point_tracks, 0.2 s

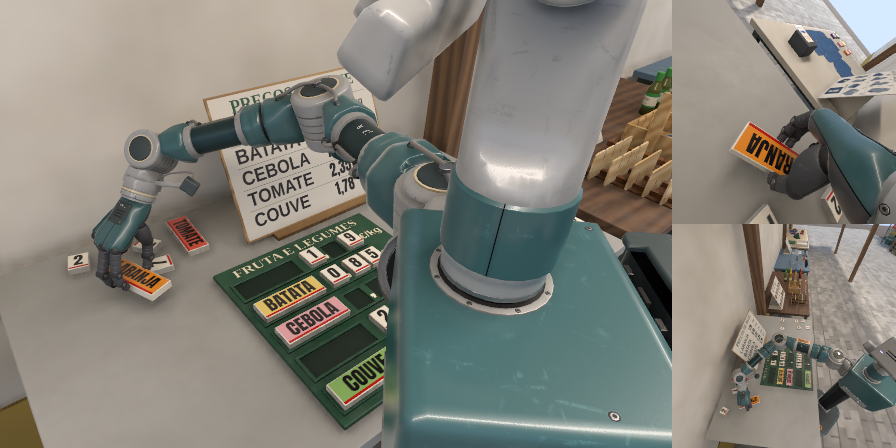R -366 89 889, -4 82 58, -49 49 -72, 41, tips 15 18 124, 24 74 125, 6 75 125, -10 40 59, -21 40 53. Base. Camera 1536, 3 -82 -58
0: (118.4, 217.9, 0.820)
1: (145.9, 263.2, 0.911)
2: (119.1, 282.1, 0.867)
3: (0.015, 0.018, 0.124)
4: (0.024, 0.074, 0.125)
5: (0.006, 0.075, 0.125)
6: (-0.010, 0.040, 0.059)
7: (-0.021, 0.040, 0.053)
base: (0.000, 0.000, 0.000)

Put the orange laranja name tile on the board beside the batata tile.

0: (157.6, 214.8, 0.830)
1: (175.2, 261.3, 0.917)
2: (163.1, 277.5, 0.880)
3: (0.015, 0.032, 0.122)
4: (0.023, 0.067, 0.124)
5: (0.006, 0.067, 0.123)
6: (-0.010, 0.041, 0.058)
7: (-0.021, 0.041, 0.052)
